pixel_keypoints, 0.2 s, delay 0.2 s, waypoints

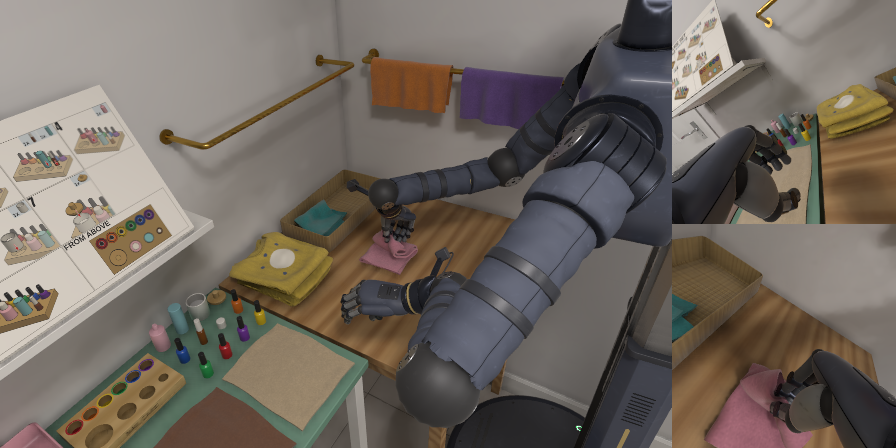R 150 35 1302, -7 81 58, 60 -44 67, 0, tips 18 37 125, 21 51 126, 4 46 125, -12 47 122, -28 49 109. L 57 183 983, -29 59 75, 91 41 3, 32, tips 15 -24 124, 21 -70 126, 4 -70 125, -13 -71 122, -28 -73 109. Base. Camera 858, -8 -81 -58

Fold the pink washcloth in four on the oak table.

R563451511555508510559503510t499522491i498485494m500494497r500501500l500501500 L547586500t500501501i500500500m500500500r499500501l500500500 B500500500
